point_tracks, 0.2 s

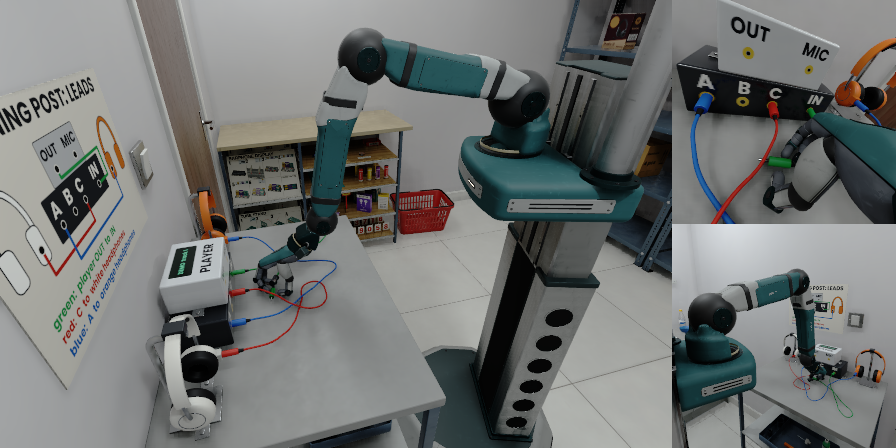R -163 179 874, -8 98 18, -94 -14 31, 14, tips 16 22 107, 18 58 108, 6 43 74. Base. Camera 594, -4 -86 -51
0: (273.3, 248.0, 0.853)
1: (276.7, 295.2, 0.869)
2: (264.9, 292.5, 0.880)
3: (0.016, 0.022, 0.107)
4: (0.018, 0.058, 0.108)
5: (0.006, 0.043, 0.074)
base: (0.000, 0.000, 0.000)

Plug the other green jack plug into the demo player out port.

0: (273.3, 248.0, 0.853)
1: (276.4, 295.1, 0.870)
2: (265.2, 292.6, 0.879)
4: (0.018, 0.053, 0.108)
5: (0.006, 0.043, 0.073)
